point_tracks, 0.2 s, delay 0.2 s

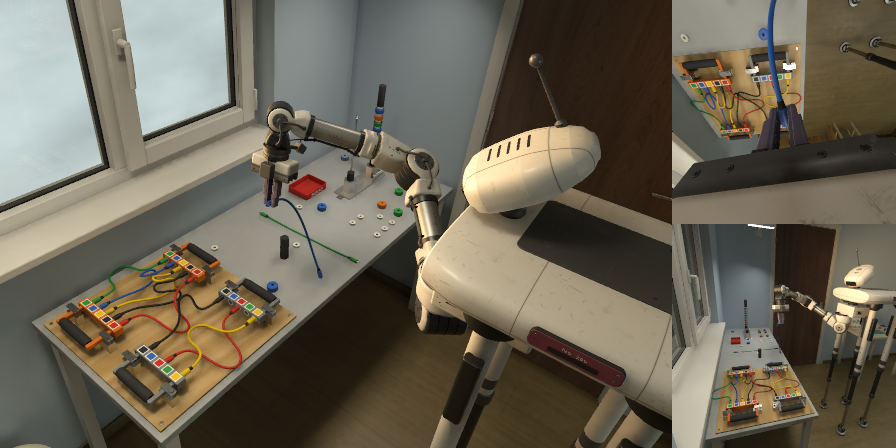R -168 -60 1345, -16 88 45, 87 34 -36, 12. Base. Camera 1155, 7 -80 -60
0: (275.0, 156.5, 1.291)
1: (265.0, 197.9, 1.350)
2: (275.3, 201.9, 1.339)
base: (0.000, 0.000, 0.000)

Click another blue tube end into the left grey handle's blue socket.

0: (228.2, 164.3, 1.259)
1: (219.5, 207.0, 1.314)
2: (225.1, 210.1, 1.305)
